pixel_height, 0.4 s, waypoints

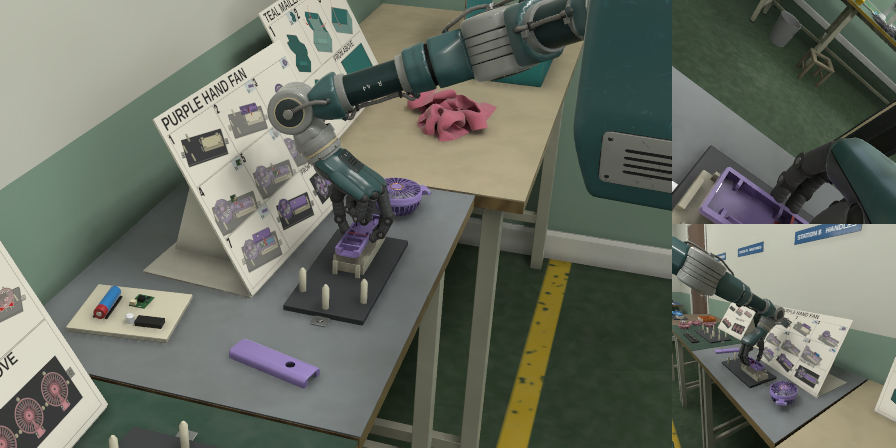R 49 721 1346, 1 100 -1, 95 -1 -33, 34, tips 15 22 124, 24 71 125, 6 71 125, -10 43 56, -22 42 51. Base. Camera 783, 1 47 88, 100 -1 0

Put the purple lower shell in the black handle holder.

R360229059501500500485t501517496i499491498m499491497r500499500l501499501 B500500500
